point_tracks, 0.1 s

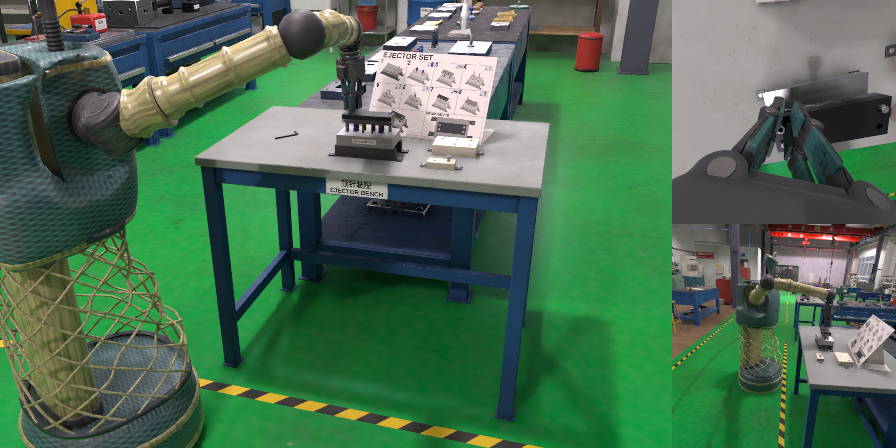R 54 -389 2119, 7 88 47, 69 29 -66, 11. Base. Camera 706, -3 -90 -42
0: (349.6, 65.5, 2.063)
1: (348.4, 101.7, 2.129)
2: (355.2, 103.3, 2.108)
base: (0.000, 0.000, 0.000)

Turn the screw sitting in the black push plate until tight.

0: (349.7, 65.4, 2.062)
1: (350.5, 101.9, 2.124)
2: (354.2, 103.1, 2.109)
